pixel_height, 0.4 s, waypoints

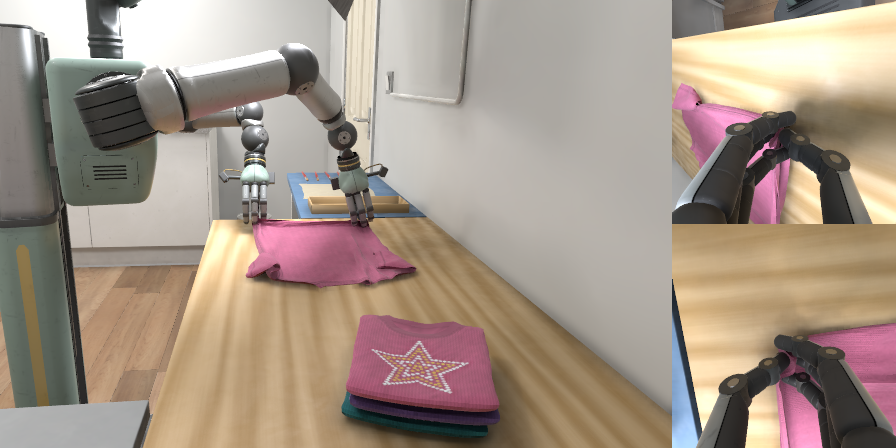R 80 361 1363, 26 96 7, 13 4 -99, 0, tips 0 -2 142, 23 -1 143, 0 14 149, -23 1 143. L -207 362 1344, 6 85 -52, -11 53 84, 0, tips 0 3 142, 23 4 143, 0 -14 149, -23 4 142. Base. Camera 398, 1 27 96, 100 -3 0

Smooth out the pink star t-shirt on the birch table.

R360219030496500499500t500510494i500501500m500484494r500499499 L254219030504500501500t500488494i500499500m500518493r500499500 B500500500
